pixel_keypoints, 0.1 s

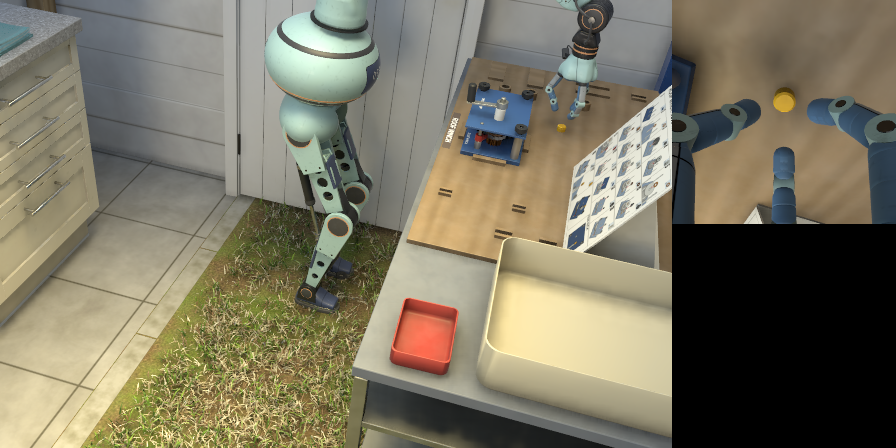R 599 -298 1899, -9 80 59, 92 29 -25, 41, tips 0 -28 146, 25 14 147, -25 14 147. Base. Camera 1755, 8 -80 -59

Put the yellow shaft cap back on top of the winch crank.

R740267503715327503741337502i500500500m500500500 B500500500
